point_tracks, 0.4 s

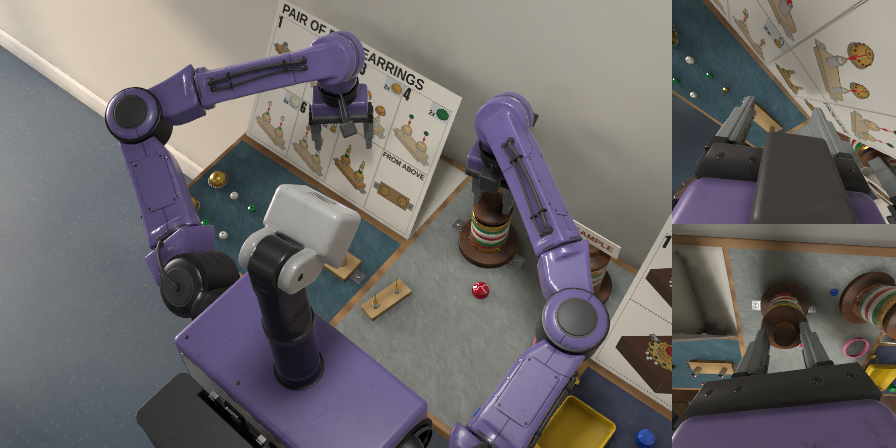R 272 -43 1581, 6 56 83, 89 35 -30, 44. L 13 -152 1644, 6 56 83, 100 -3 -6, 80. Base. Camera 1445, -7 -56 -83
0: (498.3, 155.1, 1.481)
1: (475.1, 191.7, 1.590)
2: (509.7, 204.2, 1.571)
10: (338.1, 93.9, 1.544)
11: (370.0, 137.8, 1.641)
12: (314.6, 139.8, 1.647)
base: (0.000, 0.000, 0.000)

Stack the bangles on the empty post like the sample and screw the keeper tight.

0: (498.0, 155.2, 1.482)
1: (477.8, 207.2, 1.573)
2: (506.4, 189.2, 1.590)
10: (338.2, 93.9, 1.544)
11: (370.1, 137.8, 1.641)
12: (314.6, 139.8, 1.646)
